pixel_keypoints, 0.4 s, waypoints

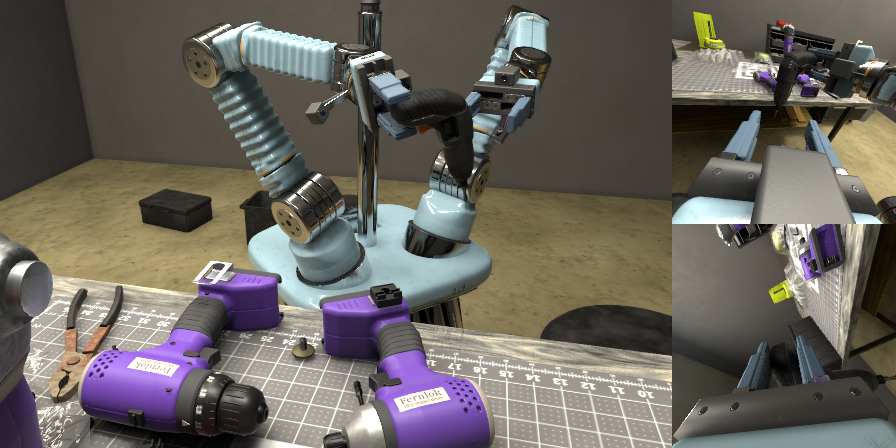R 80 -138 710, 23 47 -85, 23 82 52, 37. L 231 -160 865, -50 50 -71, -86 -20 47, 65. Camera 366, -1 -92 -40

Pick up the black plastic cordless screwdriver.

R534294501590287522589342507 L665314472615351470670361469
